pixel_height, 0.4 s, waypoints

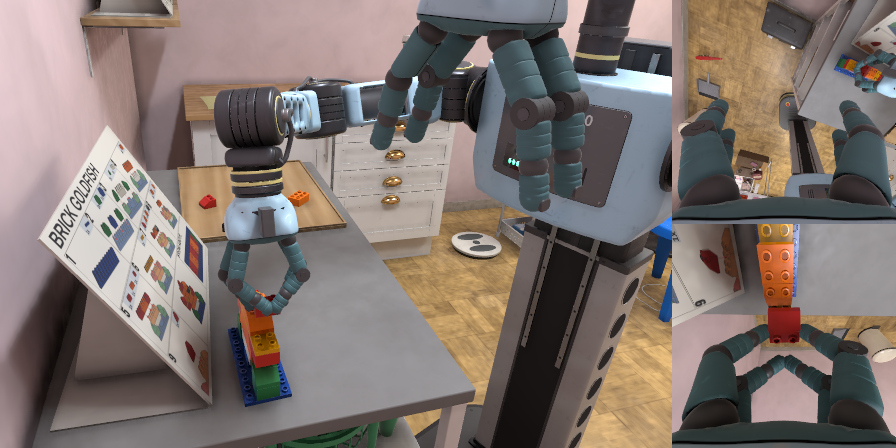R -68 358 494, 10 96 -27, 95 -1 32, 25, tips 19 -20 130, 19 21 131, -19 6 126, -19 -5 126. L 95 105 329, 0 100 0, -61 0 79, 112, tips 19 66 131, 19 -66 131, -19 -66 131, -19 66 131. Base. Camera 511, 2 45 89, 100 -4 0

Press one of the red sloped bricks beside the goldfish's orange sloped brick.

R266318142499500502485t500522491i500466483m500486491r500514492 L465151406 B500500500
